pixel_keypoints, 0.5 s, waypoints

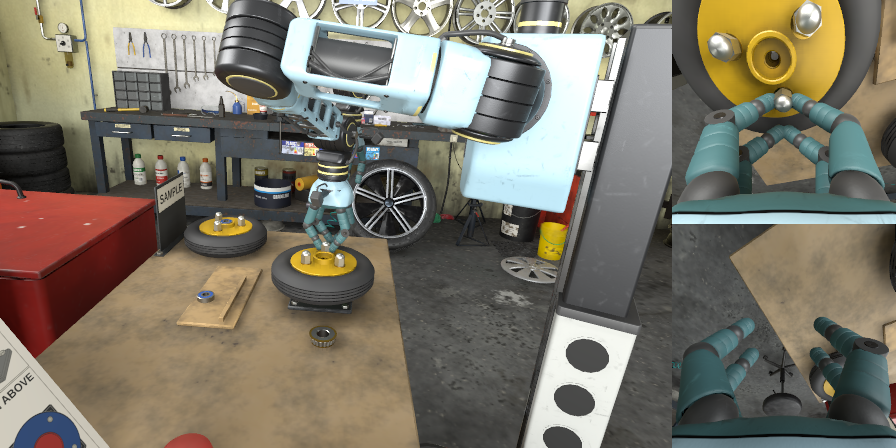R 23 -109 1073, -5 94 33, -49 26 -83, 58, tips 18 -37 131, 19 37 131, -19 37 131, -19 -37 131. L -14 37 880, -5 94 34, -94 -16 31, 10, tips 19 12 130, 19 -14 130, -19 -5 128, -19 5 128. Base. Camera 426, 5 -94 -34

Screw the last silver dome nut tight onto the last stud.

R511360500516428503500437497t500499500i500500500m500500500r500499500 L497440498490523498498527498t499470481i500543465m500535469r500465469 B500500500
